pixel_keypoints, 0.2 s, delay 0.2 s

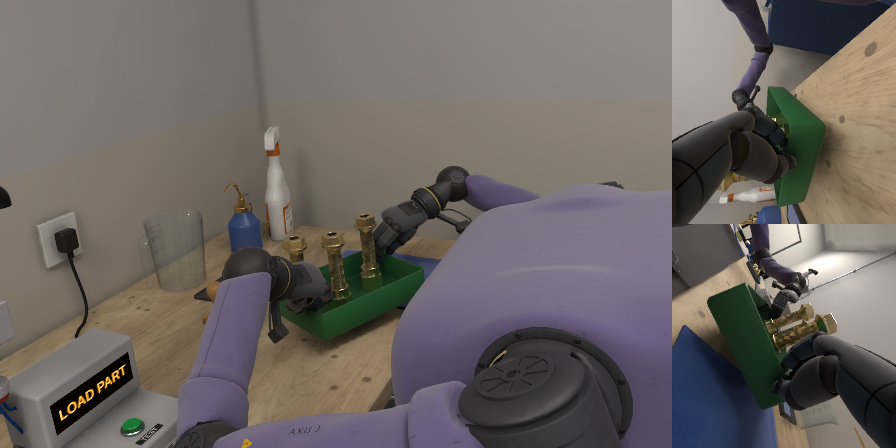R 87 57 1205, -53 79 30, -63 -13 -77, 0, tips 18 36 104, 26 50 107, 7 50 107. L -54 134 1015, -18 51 84, -85 35 -39, 0, tips 19 -37 104, 26 -50 107, 7 -50 107. Camera 532, -6 -94 -32

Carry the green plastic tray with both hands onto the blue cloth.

R581447565551520557546519557t500522489i500479487m500487493 L508541563485596553494589554t498477487i500519489m500511495
